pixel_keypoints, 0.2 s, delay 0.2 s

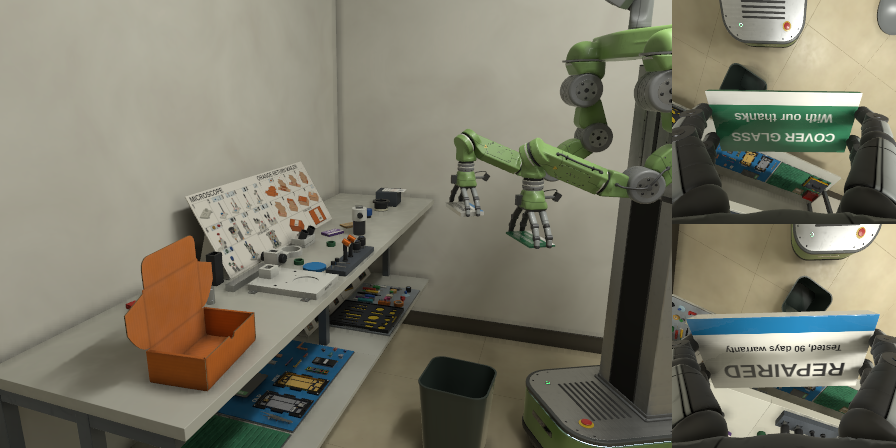R 474 -50 1960, 2 97 26, 12 25 -96, 126, tips 18 -91 135, 18 91 135, -18 91 135, -18 -93 135. L 579 42 1585, 2 97 25, 12 25 -96, 126, tips 19 83 141, 18 -84 140, -18 -84 140, -18 84 140. Base. Camera 596, -2 -97 -25

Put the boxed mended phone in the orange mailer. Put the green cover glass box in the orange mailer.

R627431500t500510506i500482509m500482509r500520510 L693461500t500487505i500517507m500518507r500480507 B561615449
